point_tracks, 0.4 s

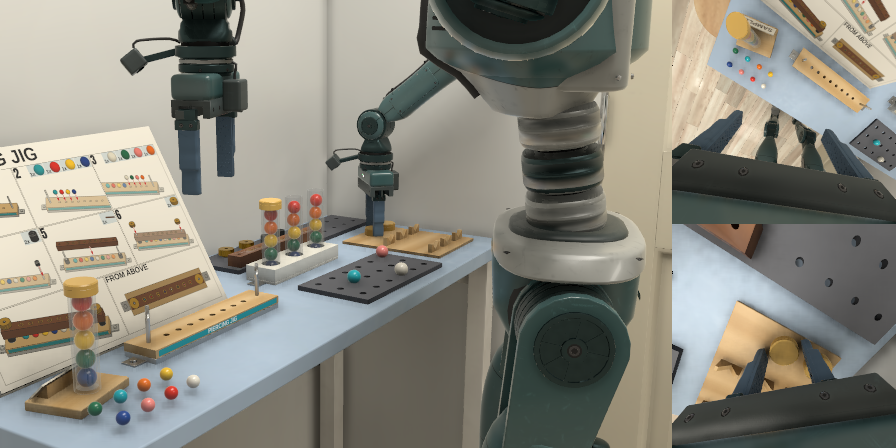R 78 6 1773, 0 97 23, -20 -22 95, 48. L -150 -58 1043, 0 97 23, 20 -22 95, 110. Base. Camera 431, 0 -97 -23
0: (374.4, 167.4, 1.746)
1: (377.8, 229.9, 1.741)
2: (369.6, 222.3, 1.805)
10: (205.5, 71.8, 1.016)
11: (225.9, 165.3, 1.105)
12: (189.2, 183.9, 0.981)
base: (0.000, 0.000, 0.000)

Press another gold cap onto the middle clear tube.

0: (374.2, 167.3, 1.746)
1: (376.5, 228.6, 1.752)
2: (371.0, 223.5, 1.795)
